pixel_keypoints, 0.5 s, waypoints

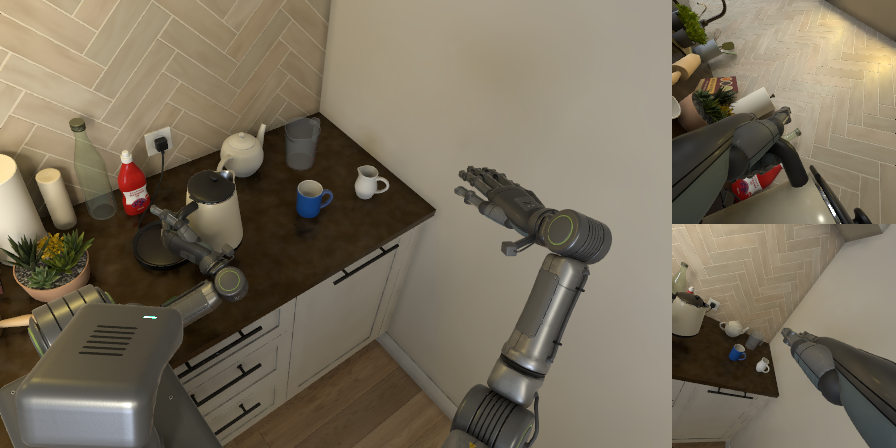R 293 11 1053, -20 42 89, -23 -90 37, 35, tips 67 123 88, 32 171 115, 5 182 122, -21 172 116, -47 143 105. L -388 -49 1316, -16 -86 49, 96 -2 28, 0, tips 70 -117 93, 26 -47 85, 6 -51 85, -14 -54 84, -35 -60 88. Camera 1211, 11 -68 -73

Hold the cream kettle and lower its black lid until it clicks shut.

R674467499649529498639488500t501500500i500500500m500500500l500503496 L324538513325475511316476511t500500500i501498497m500498498r500499499l500500500
